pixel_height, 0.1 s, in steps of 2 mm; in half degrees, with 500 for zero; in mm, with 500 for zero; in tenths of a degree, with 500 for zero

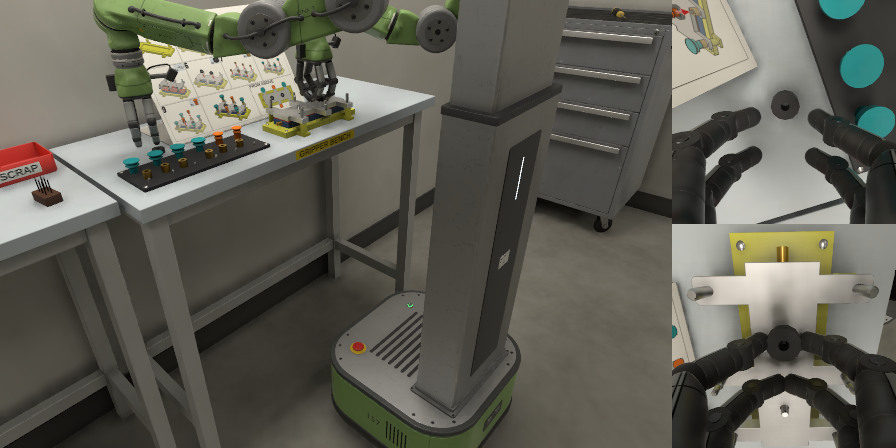R -59 335 1219, 0 100 0, 73 0 -68, 22, tips 19 -18 146, 18 19 146, -18 6 142, -18 -5 142. L -424 350 990, 0 100 0, 37 0 -93, 37, tips 18 26 147, 18 -27 147, -18 -26 147, -18 27 147. Base. Camera 1258, -1 51 86, 100 2 0

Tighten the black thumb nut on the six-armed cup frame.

R313094462501560500485t500516494i500475489m500491495r500510495 L145134454500500500499i500500500m500500500r500500500 B500500500
